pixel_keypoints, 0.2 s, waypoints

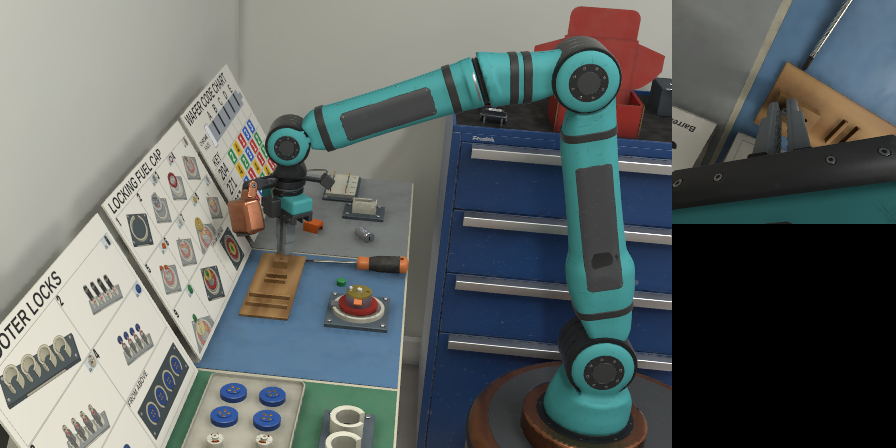R -102 46 1809, -6 91 41, 60 36 -71, 8. Camera 1627, 5 -91 -41

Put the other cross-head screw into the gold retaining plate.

R451442498445523496451529499
